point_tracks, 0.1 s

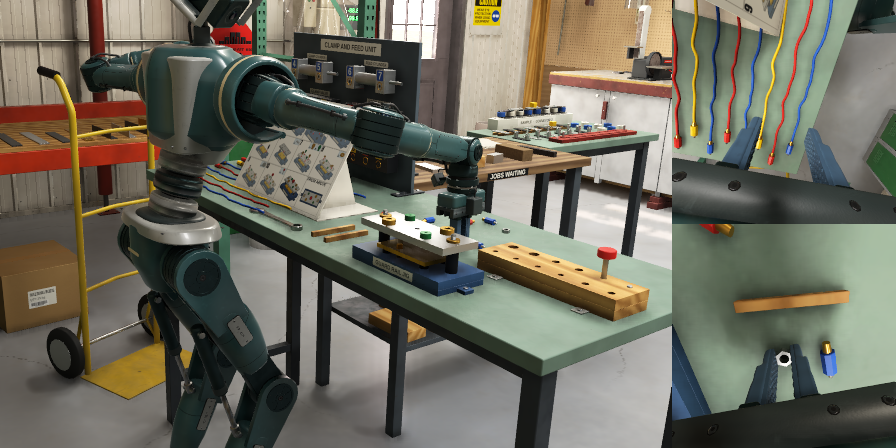R 268 47 1638, -2 97 25, 72 -16 67, 16. L -379 -302 2166, -3 96 28, -81 14 -57, 50. Base. Camera 506, 3 -96 -28
0: (460.8, 190.7, 1.608)
1: (452.5, 246.0, 1.626)
2: (462.7, 243.0, 1.650)
10: (202.9, 76.3, 2.133)
11: (192.5, 119.2, 2.146)
12: (214.4, 117.8, 2.186)
base: (0.000, 0.000, 0.000)

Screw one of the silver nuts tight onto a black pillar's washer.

0: (461.1, 188.0, 1.606)
1: (455.0, 242.7, 1.630)
2: (460.7, 241.0, 1.643)
10: (203.0, 76.4, 2.133)
11: (192.5, 119.2, 2.146)
12: (214.5, 117.9, 2.186)
